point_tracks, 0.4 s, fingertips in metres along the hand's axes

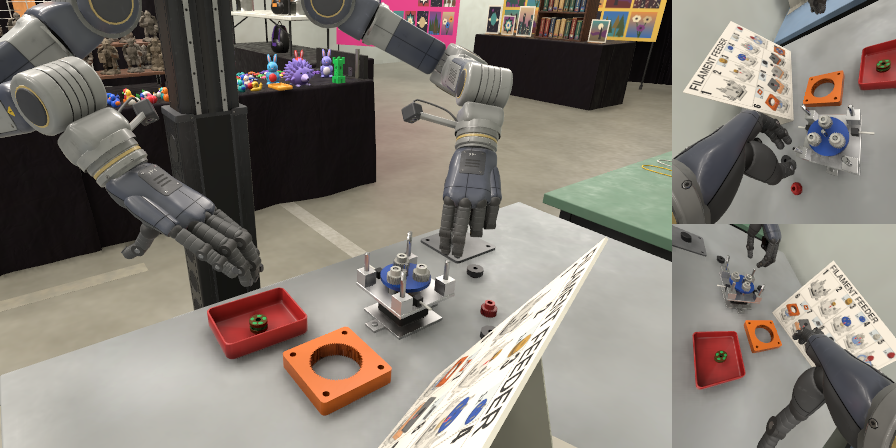R -176 56 584, 0 90 44, 97 10 -21, 96, tips 15 -36 106, 21 130 107, 4 131 108, -12 131 105, -31 125 83. L 175 27 716, 0 90 43, 28 -41 87, 23, tips 15 -28 124, 24 -67 125, 7 -67 125, -10 -40 66, -21 -39 60. Base. Camera 472, 0 -90 -44
0: (176.6, 176.2, 0.531)
1: (148.6, 263.1, 0.596)
2: (235.1, 274.8, 0.572)
3 thumb: (0.015, -0.036, 0.106)
4 index: (0.021, 0.130, 0.107)
5 middle: (0.004, 0.131, 0.108)
6 ring: (-0.012, 0.131, 0.105)
7 little: (-0.031, 0.125, 0.083)
10: (461.5, 164.1, 0.664)
11: (453.3, 234.5, 0.735)
12: (451.3, 247.5, 0.697)
13 thumb: (0.015, -0.028, 0.124)
14 index: (0.024, -0.067, 0.125)
15 middle: (0.007, -0.067, 0.125)
16 ring: (-0.010, -0.040, 0.066)
17 little: (-0.021, -0.039, 0.060)
base: (0.000, 0.000, 0.000)

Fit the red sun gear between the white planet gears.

0: (177.0, 176.1, 0.531)
1: (149.0, 263.0, 0.596)
2: (235.5, 274.7, 0.572)
5 middle: (0.004, 0.130, 0.108)
6 ring: (-0.012, 0.131, 0.104)
7 little: (-0.031, 0.125, 0.084)
10: (502.4, 199.6, 0.696)
11: (490.7, 264.1, 0.766)
12: (490.6, 277.6, 0.729)
14 index: (0.024, -0.066, 0.125)
15 middle: (0.007, -0.066, 0.125)
17 little: (-0.021, -0.038, 0.060)
